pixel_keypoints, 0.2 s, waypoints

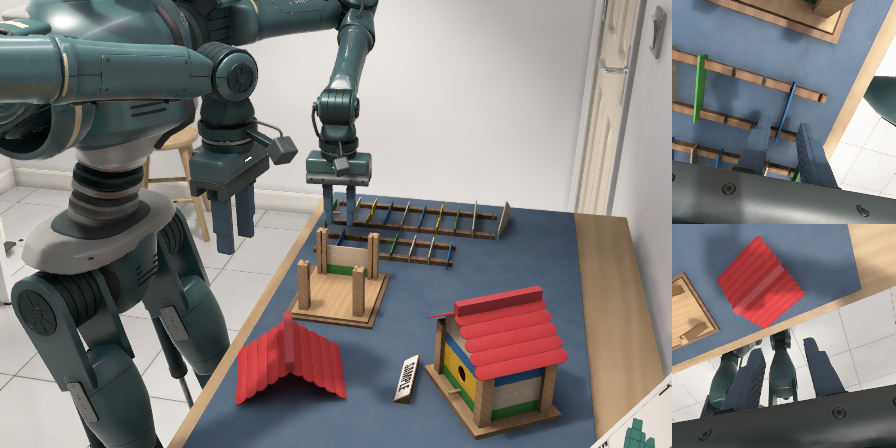R -126 15 959, 1 90 44, -39 41 -82, 40. L 7 -12 1394, 2 90 44, -98 -6 16, 27. Base. Camera 1513, -1 -90 -44

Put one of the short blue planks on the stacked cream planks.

R393382500 L502409505490497506515502503 B500500500
